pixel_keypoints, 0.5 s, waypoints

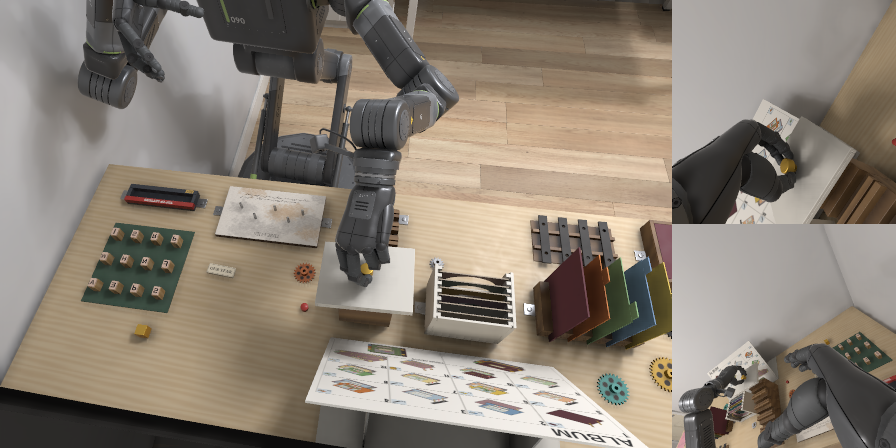R -257 -296 700, 86 51 5, -49 85 -20, 96, tips 15 -12 123, 21 106 124, 4 106 125, -13 107 122, -28 104 102. L 47 70 686, 23 75 62, 46 -65 61, 14, tips 14 -32 124, 24 -61 125, 7 -61 125, -10 -43 56, -22 -42 51. Base. Camera 860, -3 -49 -87

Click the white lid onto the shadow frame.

R273164500359183500318265500t500500500 L596488519604564514601577527t502489497i499507498m500504499r500500500l501501501 B499500500
